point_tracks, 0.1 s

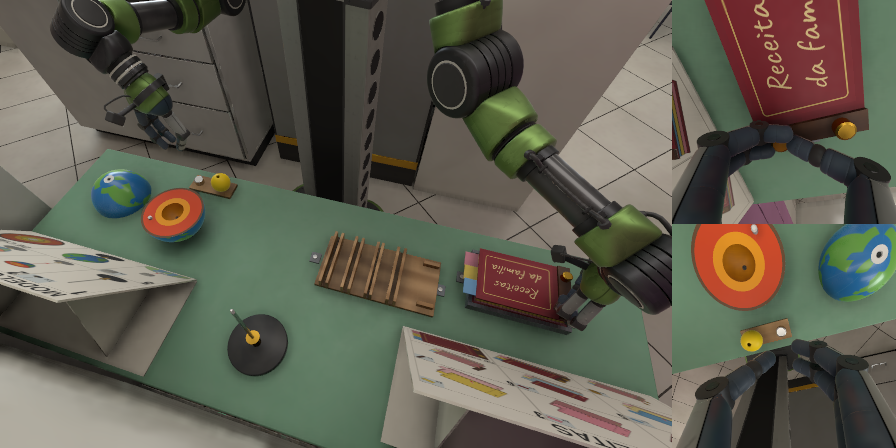R -346 -174 728, 2 55 84, -89 -37 26, 17, tips 0 -18 145, 12 16 146, -12 16 146. L 417 148 623, -3 60 80, 62 -62 48, 2, tips 0 11 127, 12 -1 125, -12 -15 131. Base. Camera 653, -1 -55 -83
0: (144.8, 91.9, 0.628)
1: (178.7, 143.7, 0.723)
2: (165.1, 138.4, 0.733)
3: (0.000, -0.018, 0.145)
4: (0.012, 0.016, 0.146)
5: (-0.012, 0.016, 0.146)
10: (609.3, 273.0, 0.526)
11: (566.8, 300.2, 0.628)
12: (563.3, 309.1, 0.617)
13: (0.000, 0.011, 0.127)
14: (0.012, -0.001, 0.125)
15: (-0.012, -0.015, 0.131)
base: (0.000, 0.000, 0.000)

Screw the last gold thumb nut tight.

0: (144.7, 92.4, 0.627)
1: (178.7, 144.1, 0.723)
2: (165.0, 138.7, 0.732)
4: (0.012, 0.017, 0.146)
5: (-0.012, 0.017, 0.147)
10: (608.2, 275.4, 0.528)
11: (565.1, 302.0, 0.630)
12: (560.9, 309.5, 0.621)
13: (0.000, -0.003, 0.118)
14: (0.012, -0.004, 0.130)
15: (-0.012, 0.002, 0.120)
